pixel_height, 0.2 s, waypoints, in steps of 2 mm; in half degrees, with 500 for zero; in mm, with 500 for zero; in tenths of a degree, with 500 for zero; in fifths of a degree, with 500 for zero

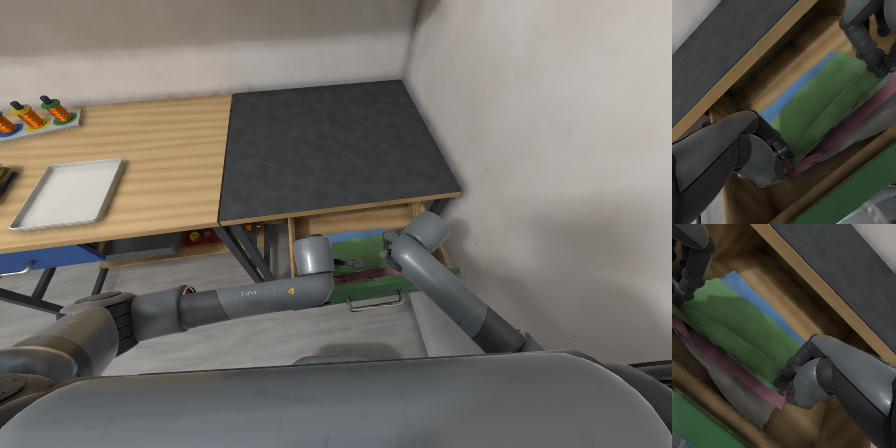R 160 664 306, 8 96 -28, -23 29 93, 0, tips 14 46 121, 24 50 125, 6 55 122, -14 43 56. L -31 664 266, 2 96 -28, 8 -28 -96, 0, tips 17 -42 122, 24 -54 125, 6 -51 123, -14 -43 56. Base. Head -3 57. Camera 1389, 0 84 54, 100 0 0

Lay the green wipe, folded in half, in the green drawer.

R391258363t505513494i499491496m500496498r500499502 L324271363t502484493i499510495m500506496r500501502 B500500500
